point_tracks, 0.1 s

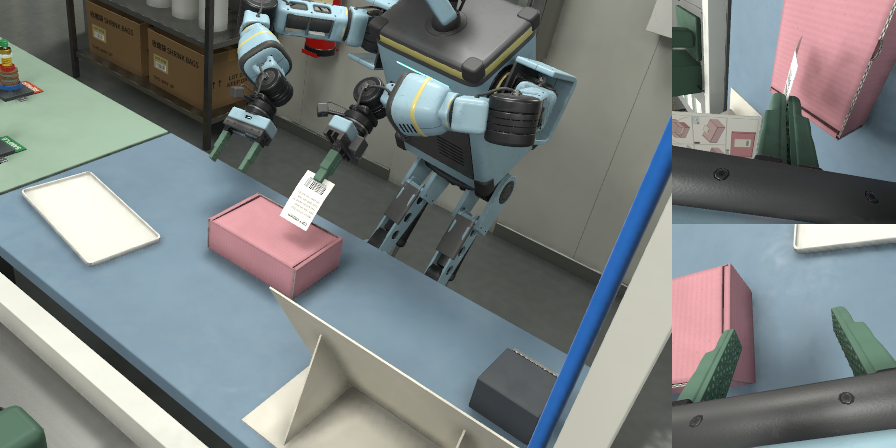R -243 -143 1585, -48 85 -22, -83 -35 44, 77. L -31 -97 1455, -54 83 -17, 33 39 86, 0. Base. Camera 933, 12 -82 -56
0: (254.6, 117.1, 1.612)
1: (244.6, 166.8, 1.563)
2: (212.1, 153.6, 1.606)
10: (350.8, 130.5, 1.476)
11: (321.8, 178.8, 1.464)
12: (318.5, 174.5, 1.447)
base: (0.000, 0.000, 0.000)

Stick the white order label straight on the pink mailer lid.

0: (246.2, 122.3, 1.589)
1: (243.2, 174.0, 1.540)
2: (205.8, 163.0, 1.581)
10: (331.2, 127.7, 1.480)
11: (302.6, 175.2, 1.459)
12: (299.6, 170.4, 1.442)
